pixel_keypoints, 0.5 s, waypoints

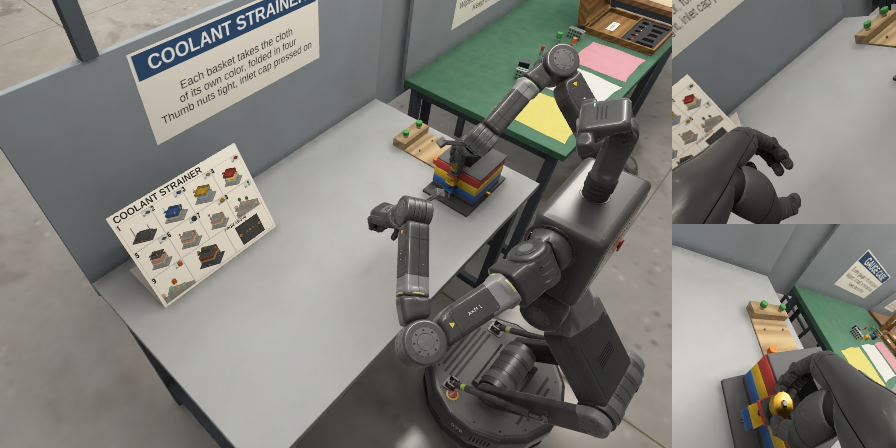R 380 -179 1531, -1 66 75, 2 -75 66, 21, tips 13 29 123, 24 65 125, 6 65 124, -10 43 56, -22 42 51. L 146 21 1348, 7 61 79, 60 60 -52, 28, tips 15 -25 124, 24 -68 125, 6 -69 125, -10 -40 66, -22 -39 59. Base. Camera 1188, 0 -66 -75

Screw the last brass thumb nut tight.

R625369501617418505619411497t510525491i498489497m500491497r500500500l500500500 L552468501558519499544501502t500500500i500501500m500501500r500500500l501500499 B500500500
